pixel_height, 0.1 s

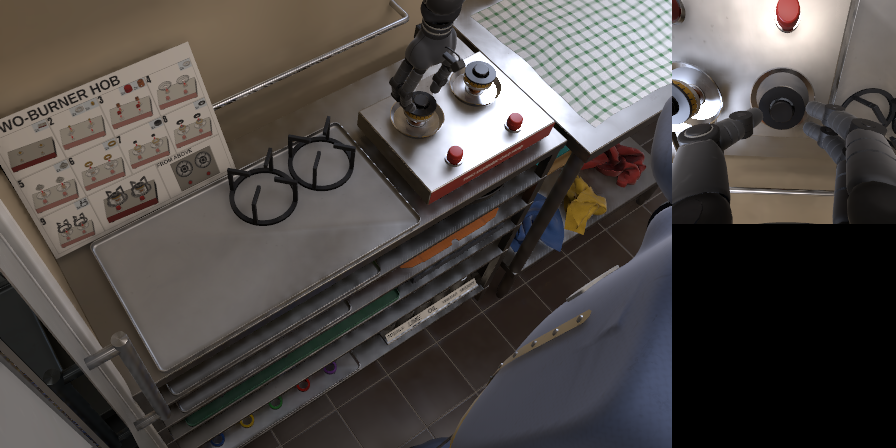R 230 1074 1005, -1 100 0, -83 0 -56, 56, tips 0 -40 177, 15 38 178, -15 38 178. Base. Camera 1229, 4 85 53, 100 -4 0

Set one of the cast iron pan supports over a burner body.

R415091161500498500533t500480500i500520500m500521500 B500500500
